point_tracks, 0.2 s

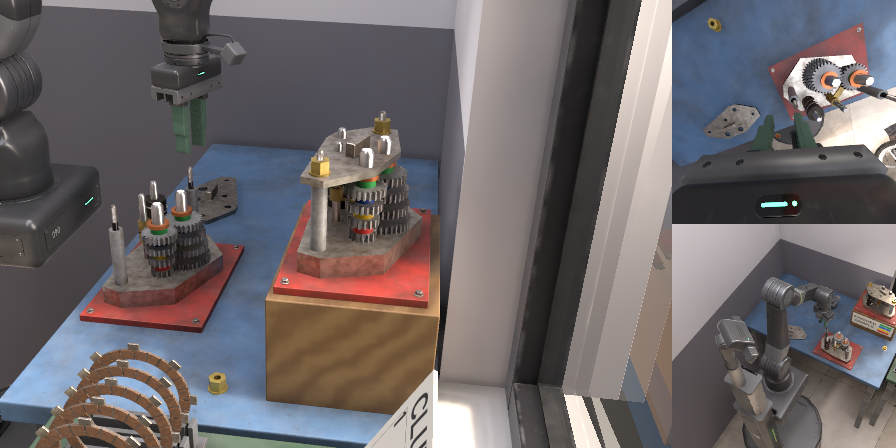R -218 -125 1113, -3 90 43, -43 38 -82, 28. Base. Camera 566, 3 -90 -44
0: (185.8, 60.8, 1.062)
1: (199.5, 135.6, 1.133)
2: (180.5, 144.7, 1.094)
base: (0.000, 0.000, 0.000)

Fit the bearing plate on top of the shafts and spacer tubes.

0: (191.8, 68.6, 1.117)
1: (208.9, 140.2, 1.186)
2: (182.0, 147.5, 1.151)
base: (0.000, 0.000, -0.001)
